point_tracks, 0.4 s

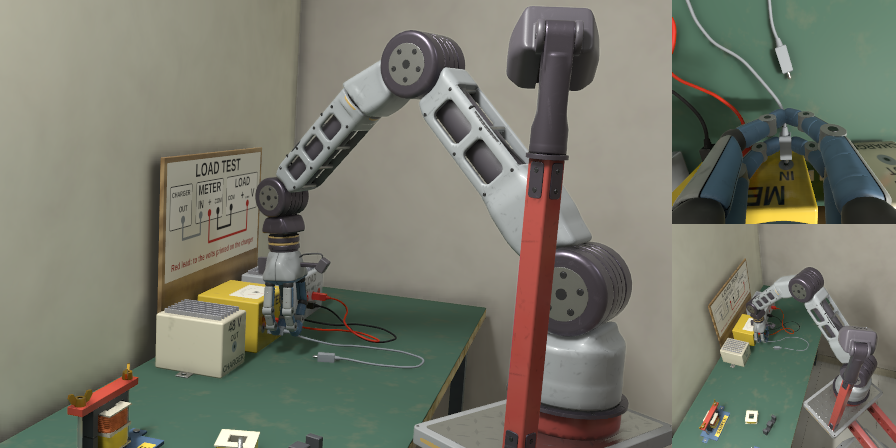R -93 197 1539, 3 99 12, -33 12 -94, 0, tips 18 -3 146, 18 5 147, -18 13 146, -18 -10 146. Base. Camera 492, 6 -99 -16
0: (283.9, 264.1, 1.525)
1: (288.3, 324.7, 1.548)
2: (284.3, 327.3, 1.530)
3: (0.018, -0.003, 0.146)
4: (0.018, 0.005, 0.147)
5: (-0.018, 0.013, 0.146)
6: (-0.018, -0.010, 0.146)
base: (0.000, 0.000, 0.000)

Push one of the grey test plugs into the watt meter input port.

0: (276.0, 263.3, 1.529)
1: (280.6, 323.7, 1.552)
2: (276.4, 326.3, 1.534)
3: (0.018, 0.028, 0.123)
4: (0.018, -0.041, 0.108)
5: (-0.018, -0.030, 0.115)
6: (-0.018, 0.034, 0.113)
